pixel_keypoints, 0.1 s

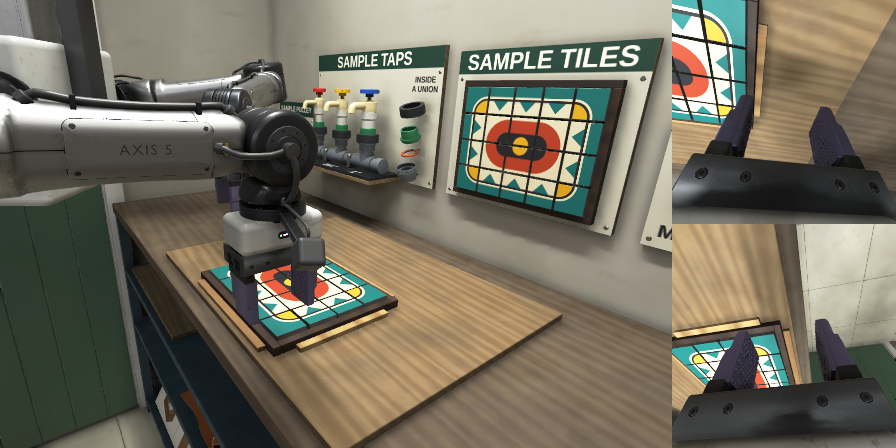R -69 85 458, -2 95 32, -80 18 -57, 60. L -202 -46 792, -2 95 32, -59 -27 76, 60. Base. Camera 352, 2 -95 -32

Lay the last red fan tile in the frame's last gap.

done
